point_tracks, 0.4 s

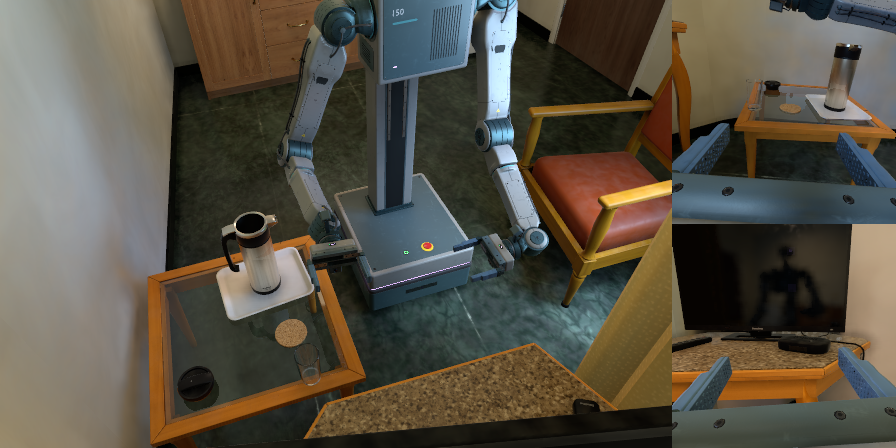R 16 131 1105, 23 58 -78, -97 15 -17, 110. L 377 112 1393, -96 29 -5, -24 -67 70, 110. Camera 1692, -6 -71 -70
0: (330.5, 247.6, 1.198)
1: (369.0, 275.2, 1.116)
2: (314.1, 284.9, 1.094)
10: (503.7, 249.7, 1.400)
11: (455.6, 246.0, 1.439)
12: (474.8, 278.5, 1.348)

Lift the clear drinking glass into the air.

0: (317.2, 278.2, 1.226)
1: (359.0, 312.5, 1.208)
2: (311.4, 331.6, 1.169)
10: (503.7, 249.7, 1.399)
11: (455.6, 245.9, 1.439)
12: (474.8, 278.5, 1.348)
